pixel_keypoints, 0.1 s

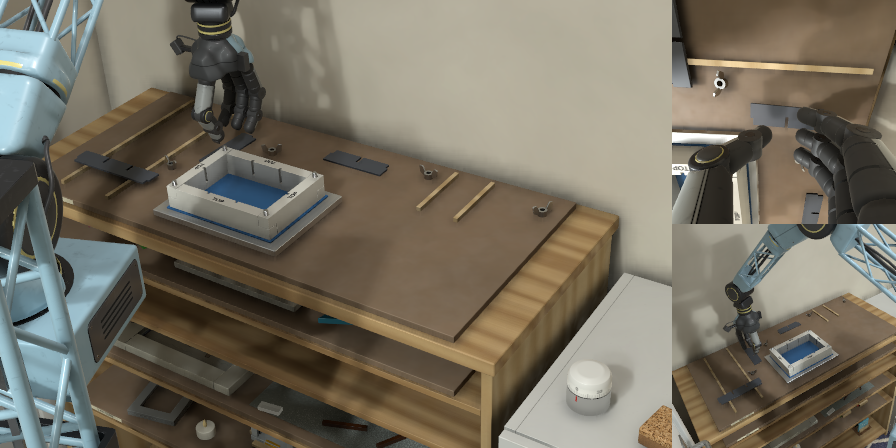R -198 -182 2040, 6 84 54, 57 -47 67, 30, tips 0 -28 176, 30 25 178, 0 26 179, -30 25 178. Camera 1010, -6 -84 -54

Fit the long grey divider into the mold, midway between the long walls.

R382252498381350497398334498t500500499i500500500m500500499r500501500
